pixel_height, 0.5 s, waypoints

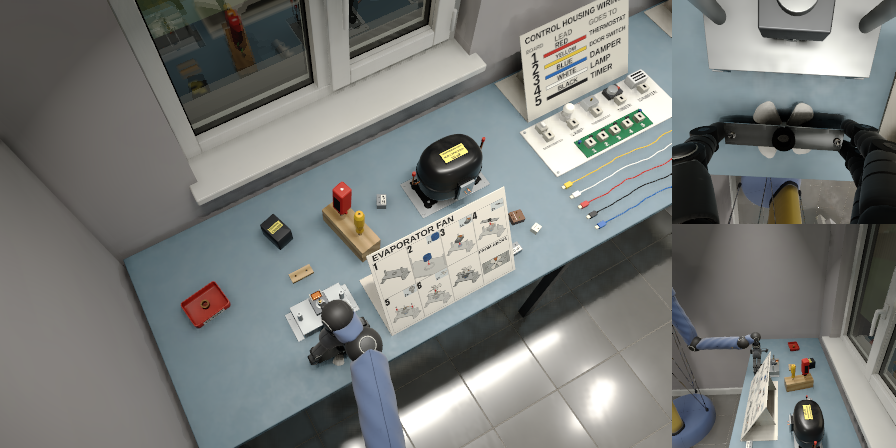R -56 1611 425, 0 100 -1, 89 1 47, 147, tips 0 -86 176, 15 84 178, -15 84 178. Base. Camera 1642, -4 89 45, 100 4 0

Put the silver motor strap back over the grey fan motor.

R340343045500500500482t500520505i500482504m500484504 B500500500
